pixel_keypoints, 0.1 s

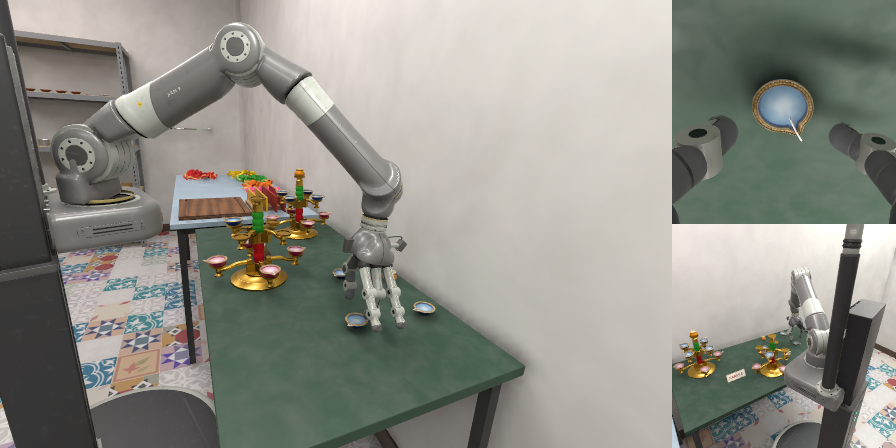R 56 181 765, -16 96 22, 42 27 -87, 67, tips 0 -46 176, 30 122 159, 0 44 178, -30 122 159. Base. Camera 455, 5 -96 -28

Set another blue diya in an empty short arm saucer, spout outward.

R531545503513602506533630499i500503497m500500500r500503497 B500500500
